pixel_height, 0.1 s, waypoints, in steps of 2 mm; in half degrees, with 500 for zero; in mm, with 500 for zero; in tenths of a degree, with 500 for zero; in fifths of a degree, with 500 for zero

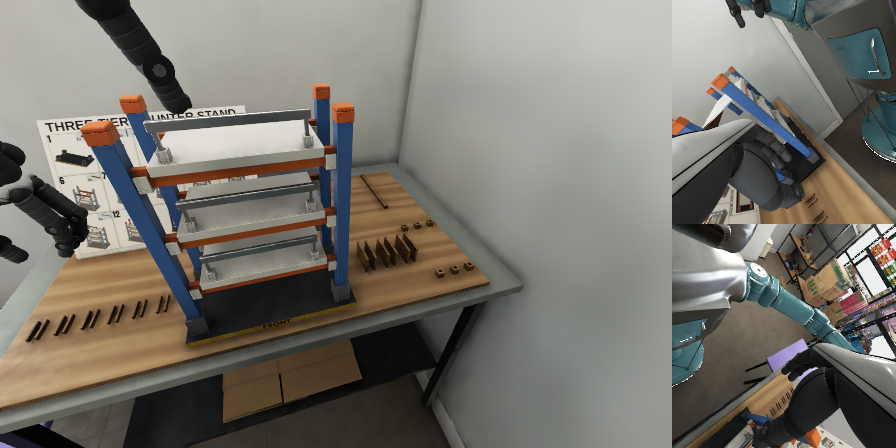R -146 52 165, 9 97 24, -82 21 -53, 81, tips 15 -1 125, 21 95 126, 4 95 126. L -353 227 242, 2 100 0, -96 2 -26, 34, tips 15 -22 124, 21 -71 125, 4 -71 125. Base. Head -16 38. Camera 1281, 0 61 79, 100 0 0

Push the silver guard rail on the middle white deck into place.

R158143604524469484515t500489499i500510499m500511500 L040248527500501499501t500500500i500500500m500500500 B500500500 E502501
